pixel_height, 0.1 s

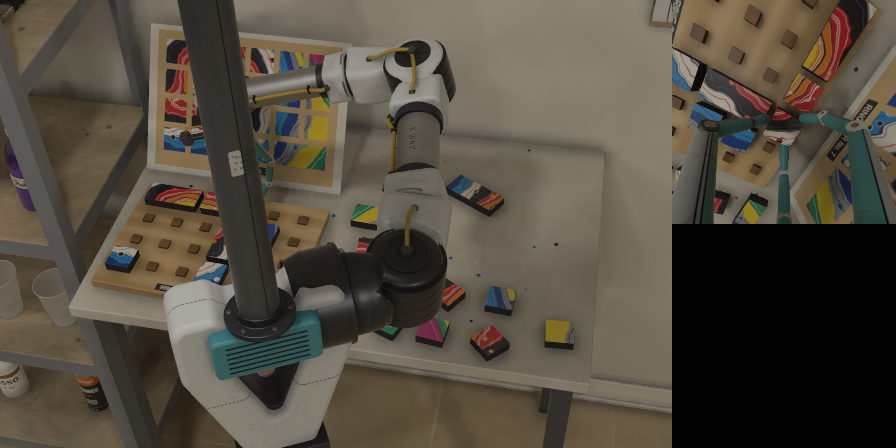R -258 1298 1401, 0 100 0, 28 0 96, 51, tips 0 -30 199, 29 17 199, -28 16 199. Base. Camera 1356, -4 70 71, 100 6 0

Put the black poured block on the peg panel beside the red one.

R244202044500500500485t500502500i490498498m511498498
